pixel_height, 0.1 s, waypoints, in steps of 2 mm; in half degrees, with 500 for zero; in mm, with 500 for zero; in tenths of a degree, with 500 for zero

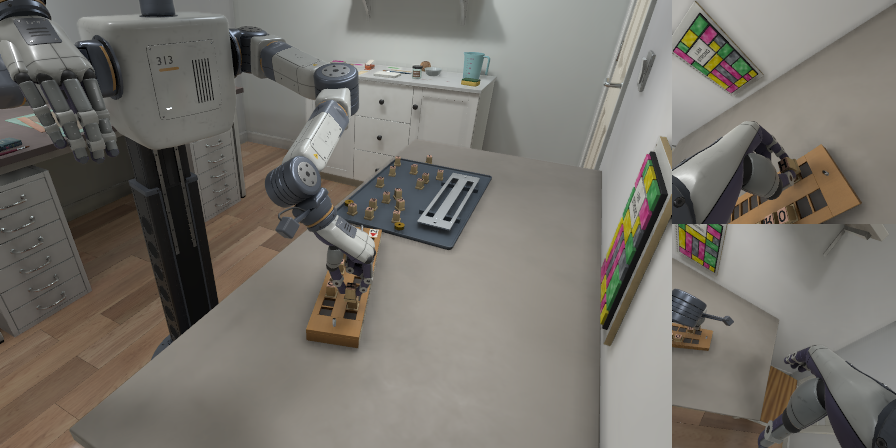R -312 173 511, 0 100 0, 73 0 -69, 96, tips 15 -12 123, 21 106 124, 4 106 125, -13 107 122, -28 104 102. L 30 486 601, -1 100 1, -98 -1 19, 4, tips 15 -34 124, 15 -62 125, 7 -45 63, -10 -43 56, -22 -42 51. Base. Camera 1434, 0 50 86, 100 -1 0

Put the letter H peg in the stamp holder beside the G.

R087135631 L350302458499500500496t501485495i502515495m500500500r500500500l501501501 B500500500
